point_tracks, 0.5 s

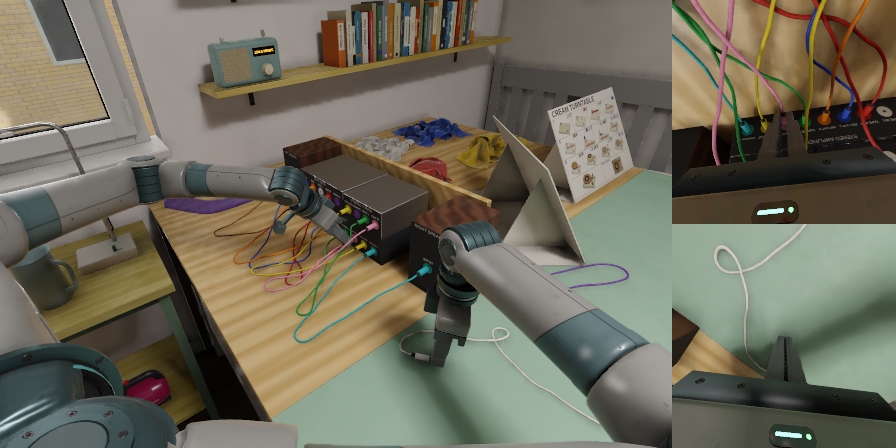R 191 249 673, -2 83 55, -31 52 -79, 2. L 25 43 973, 51 49 71, -60 -39 70, 10. Base. Camera 595, -7 -85 -53
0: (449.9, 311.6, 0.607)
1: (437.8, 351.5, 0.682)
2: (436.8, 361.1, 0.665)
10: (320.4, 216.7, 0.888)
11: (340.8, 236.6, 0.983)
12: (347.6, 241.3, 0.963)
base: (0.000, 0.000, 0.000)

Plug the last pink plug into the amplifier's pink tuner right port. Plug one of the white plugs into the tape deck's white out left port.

0: (450.0, 311.6, 0.607)
1: (437.8, 352.0, 0.681)
2: (436.8, 360.7, 0.665)
10: (323.7, 215.0, 0.893)
11: (344.9, 235.7, 0.985)
12: (349.5, 238.7, 0.971)
